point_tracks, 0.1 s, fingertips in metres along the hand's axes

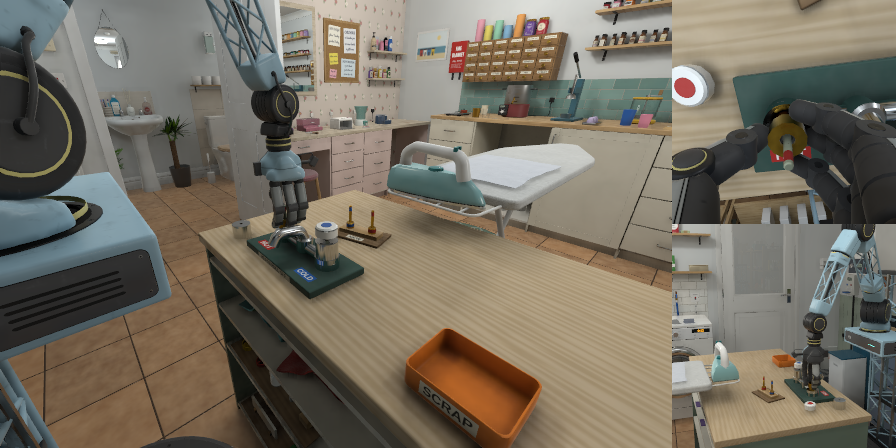R -134 -17 811, 1 92 40, 48 34 -81, 34, tips 0 -26 175, 30 13 174, 0 31 179, -30 13 174. Camera 386, -1 -92 -40
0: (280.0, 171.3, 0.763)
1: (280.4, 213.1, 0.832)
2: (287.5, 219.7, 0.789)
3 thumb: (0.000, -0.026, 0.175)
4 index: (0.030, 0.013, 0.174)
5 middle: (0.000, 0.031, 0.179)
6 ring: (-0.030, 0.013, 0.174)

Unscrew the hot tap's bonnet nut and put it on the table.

0: (280.8, 171.3, 0.759)
1: (278.6, 215.1, 0.817)
2: (289.9, 218.1, 0.798)
3 thumb: (0.000, -0.011, 0.170)
4 index: (0.030, 0.016, 0.175)
5 middle: (0.000, 0.013, 0.175)
6 ring: (-0.030, 0.016, 0.175)
